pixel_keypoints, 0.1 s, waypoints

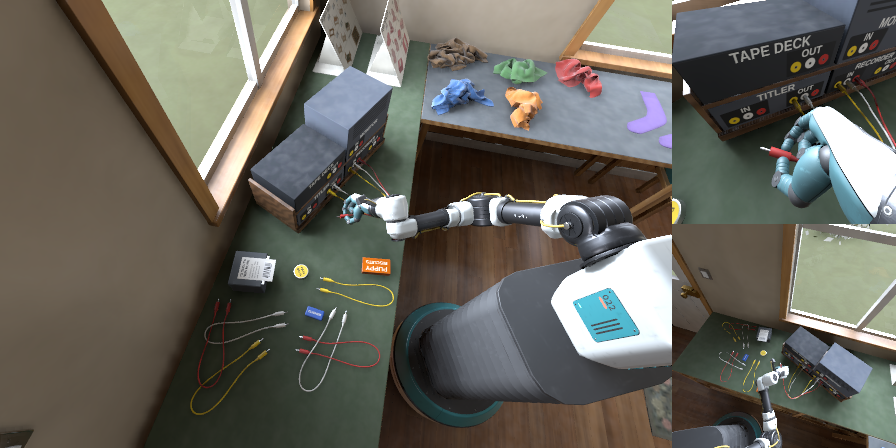R 30 -23 1073, -55 57 60, -20 -79 57, 1, tips 17 34 106, 19 56 108, 6 45 63, -10 43 56, -22 42 51. Base. Camera 1054, 3 -48 -88

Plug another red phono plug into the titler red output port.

R534448510512479516512476511t501505498i501495497m500500499r500499500l501499501 B500500500
